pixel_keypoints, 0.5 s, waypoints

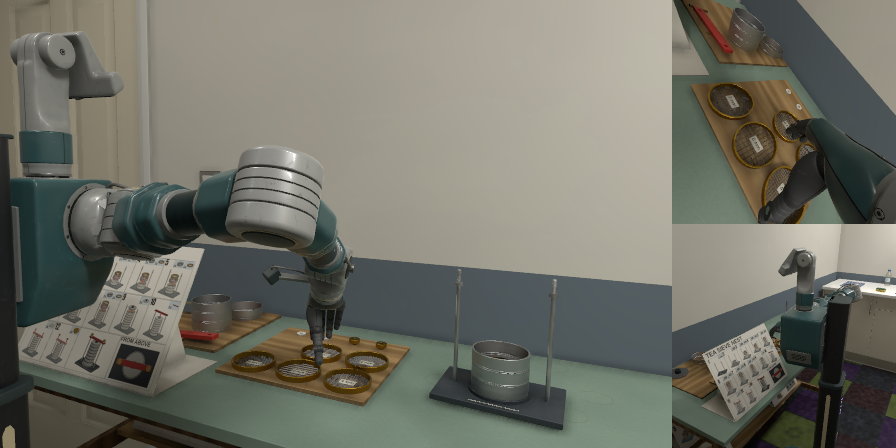R -37 248 939, -1 99 11, -8 -11 99, 96, tips 15 -17 121, 21 110 122, 4 111 123, -13 112 119, -28 109 99. Base. Camera 416, 2 -100 -10

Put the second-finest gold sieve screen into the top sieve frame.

R414603582420697590410670573t500500499i500500500m500500500l500500500
